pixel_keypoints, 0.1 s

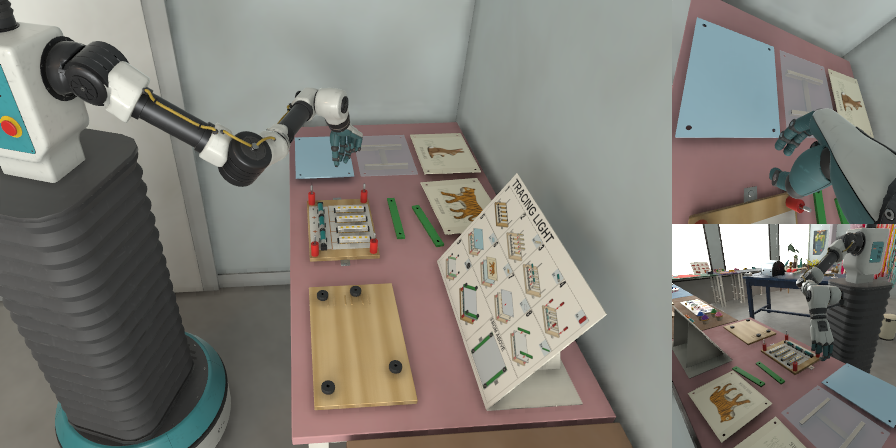R 12 -186 1519, -7 87 49, 46 -41 79, 23, tips 15 28 124, 23 66 125, 6 66 125, -10 40 66, -21 39 60. Base. Camera 906, 1 -78 -62

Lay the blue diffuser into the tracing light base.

R501341512497405505501397512t500500500i500500500m500500500r500500500l500500500 B500500500
